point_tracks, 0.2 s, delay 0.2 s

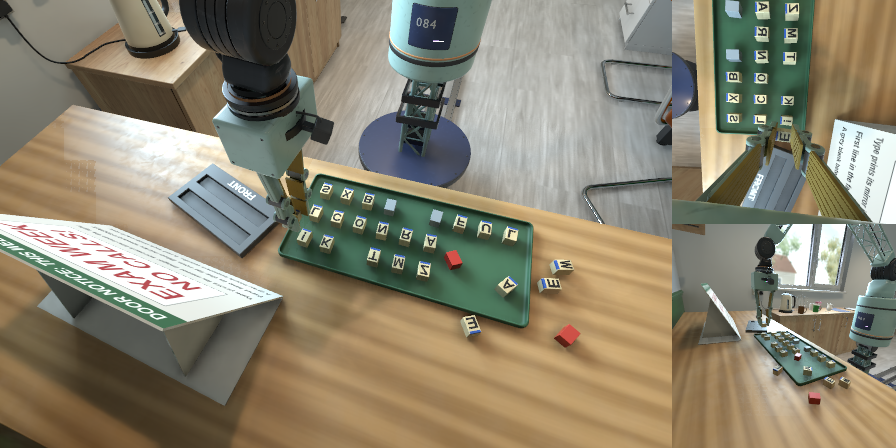R -74 -22 623, 6 56 82, -42 77 -49, 27. Camera 592, -5 -56 -83
0: (281.4, 164.6, 0.524)
1: (300.0, 201.6, 0.635)
2: (287.8, 220.9, 0.612)

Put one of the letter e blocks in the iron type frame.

0: (216.1, 146.7, 0.553)
1: (243.5, 186.8, 0.661)
2: (231.1, 200.2, 0.645)
